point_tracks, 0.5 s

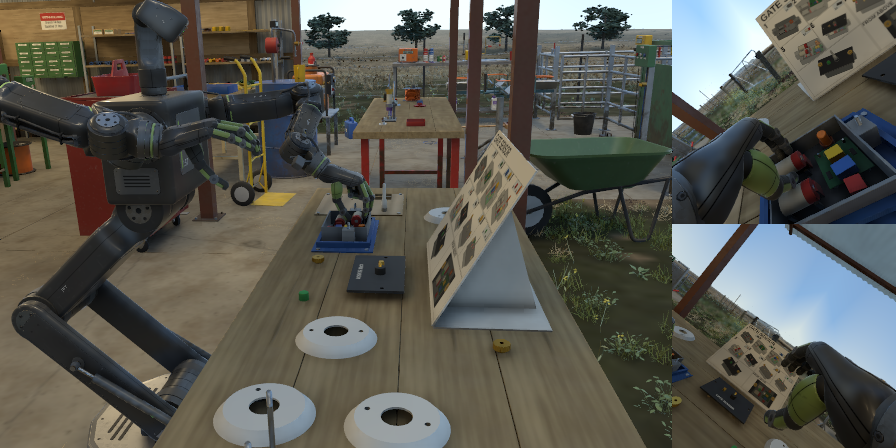R -176 -104 1105, 71 63 31, 69 -72 -11, 70, tips 15 5 125, 21 89 126, 4 89 125, -12 90 122, -27 91 108. L 53 -25 1523, 28 94 20, -95 24 19, 25, tips 15 -24 124, 24 -64 125, 7 -63 125, -10 -43 56, -22 -42 51. Base. Camera 460, -3 -96 -29
0: (184.6, 119.0, 1.068)
1: (220.4, 183.0, 1.110)
2: (253.9, 146.7, 1.100)
3: (0.015, 0.005, 0.125)
4: (0.021, 0.089, 0.126)
5: (0.004, 0.089, 0.125)
6: (-0.012, 0.090, 0.122)
7: (-0.027, 0.091, 0.108)
10: (342.8, 166.5, 1.500)
11: (347.7, 215.2, 1.528)
12: (365.0, 210.7, 1.519)
13: (0.015, -0.024, 0.124)
14: (0.024, -0.064, 0.125)
15: (0.007, -0.063, 0.125)
16: (-0.010, -0.043, 0.056)
17: (-0.022, -0.042, 0.051)
base: (0.000, 0.000, 0.000)

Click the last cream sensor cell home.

0: (184.6, 119.0, 1.068)
1: (220.6, 183.0, 1.110)
2: (253.9, 146.7, 1.100)
3: (0.015, 0.005, 0.124)
7: (-0.028, 0.092, 0.108)
10: (342.6, 158.3, 1.494)
11: (347.2, 207.2, 1.523)
12: (364.7, 202.8, 1.515)
13: (0.015, -0.026, 0.124)
14: (0.024, -0.067, 0.125)
15: (0.007, -0.066, 0.125)
16: (-0.010, -0.041, 0.063)
17: (-0.021, -0.040, 0.055)
